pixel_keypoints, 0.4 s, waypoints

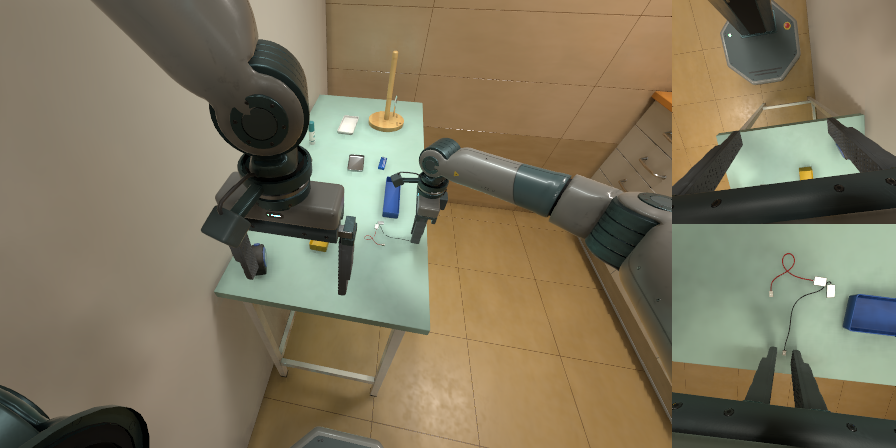R 227 32 807, 0 68 73, 22 -72 66, 22. L -58 77 416, 0 68 73, -98 -14 13, 128. Camera 1497, 0 -68 -74

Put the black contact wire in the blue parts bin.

R586478524577531521576515521 L449492500412564500509589500
